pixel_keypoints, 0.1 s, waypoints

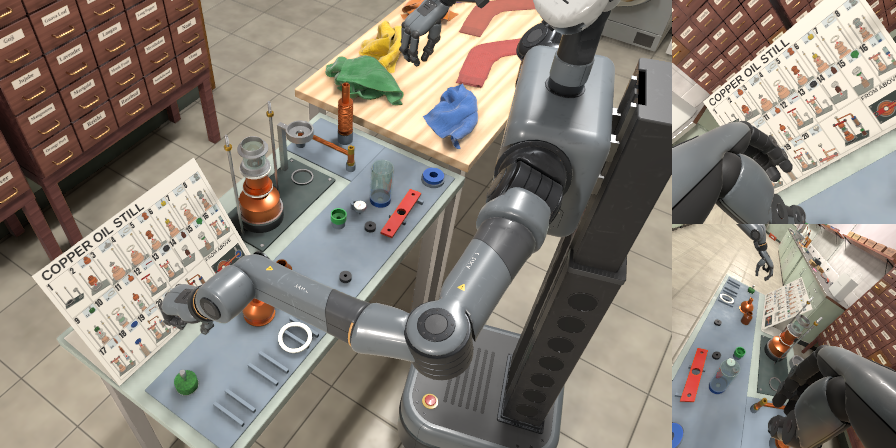R 202 -401 1486, 0 67 74, -87 36 -33, 9, tips 17 34 123, 25 60 124, 6 59 125, -13 40 67. L -276 188 1189, -6 64 76, 87 40 -27, 38, tips 17 -20 124, 26 -74 125, 6 -75 125, -13 -40 67. Base. Camera 1956, 0 -67 -74

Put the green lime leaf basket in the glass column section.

R588182500586248499578252501t500499500i500501500m500499499r500500499 L334626497354687497333668496t500501500i500501500m500500500r500500499 B500500500
